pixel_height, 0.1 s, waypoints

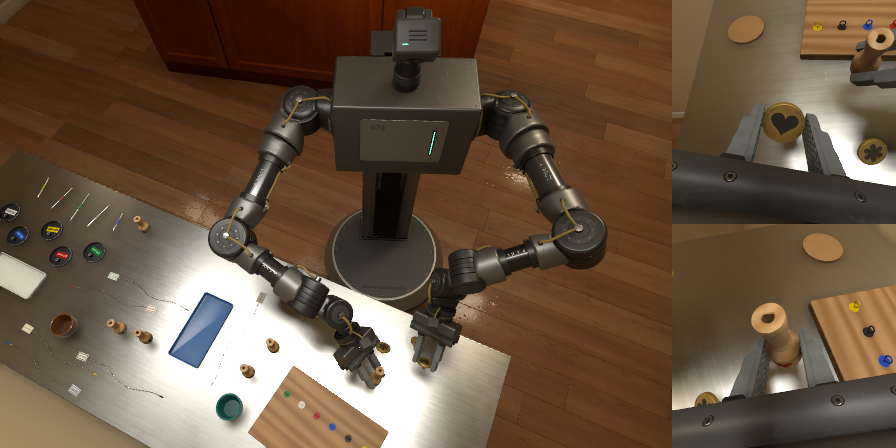R 47 1186 189, 46 61 -64, -64 -28 -72, 30. L 171 1155 223, -25 63 -73, -79 31 53, 39. Base. Camera 1275, -4 88 47, 100 4 0

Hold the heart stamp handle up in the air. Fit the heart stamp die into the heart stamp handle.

R375379106491486514470 L423356153491524485461
